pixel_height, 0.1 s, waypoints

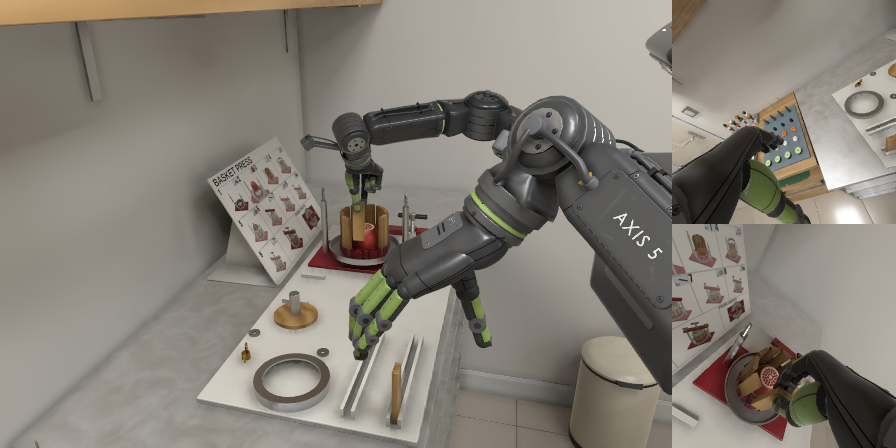R 37 441 1161, 1 100 -1, 27 1 96, 5, tips 15 37 124, 24 57 125, 7 58 125, -10 43 56, -22 42 51. L 75 308 441, 0 100 1, 100 0 -9, 96, tips 15 12 123, 21 -106 124, 4 -106 125, -13 -107 122, -28 -104 102. Base. Camera 626, -1 39 92, 100 4 0

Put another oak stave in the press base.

R357206179501503501495t502518493i498491497m499493496r500500500l500500501 L422334318499501500500 B500500500
